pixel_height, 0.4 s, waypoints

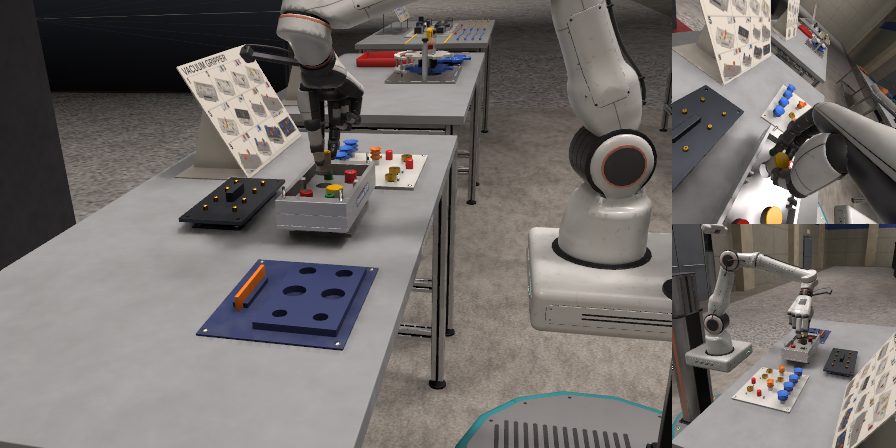R -40 347 1267, 0 100 -1, 24 1 97, 22, tips 21 44 177, 34 87 178, 8 88 178, -15 60 79, -31 59 72. Base. Camera 468, -1 37 93, 100 4 0

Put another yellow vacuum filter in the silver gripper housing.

R322153117501500500486t502512497i498492498m500495498r500500500l501499501 B500500500
